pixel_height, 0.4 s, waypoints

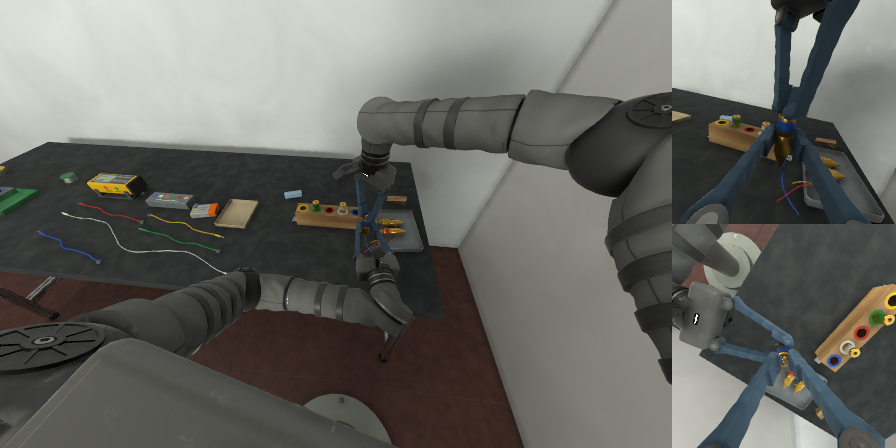R 87 430 456, 0 100 0, -65 0 76, 12. L 89 480 450, -10 0 99, 99 0 10, 24. Camera 628, 0 72 70, 100 0 0

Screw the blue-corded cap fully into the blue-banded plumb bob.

R366213197501592500488 L366227149500481500477
